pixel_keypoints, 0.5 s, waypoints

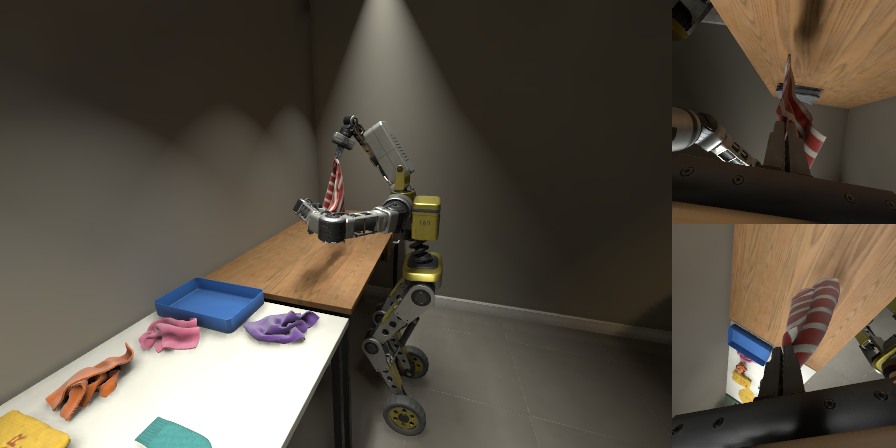R 3 -340 1462, -36 93 3, 88 33 34, 2. L -46 -30 1325, 44 17 88, -87 -15 47, 2. Base. Camera 1430, -3 -96 -29

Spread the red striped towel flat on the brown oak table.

R508378517498409520501411518 L474465474483483473485484478
